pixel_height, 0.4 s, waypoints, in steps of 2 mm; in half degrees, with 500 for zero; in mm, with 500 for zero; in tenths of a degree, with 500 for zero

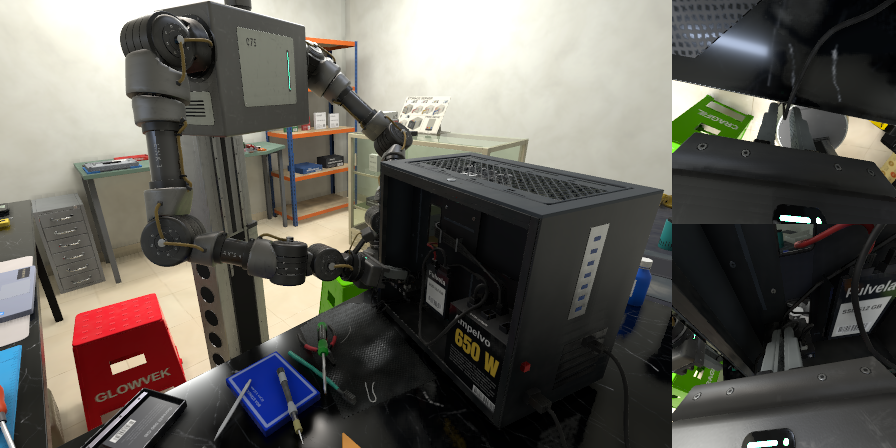R 147 413 740, 87 35 34, 39 -8 -92, 4. L 135 564 954, 7 99 -8, -77 0 -64, 18. Base. Camera 1321, -1 36 93, 100 2 0

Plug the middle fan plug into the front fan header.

R399274453511499495496 L382282378 B500500500
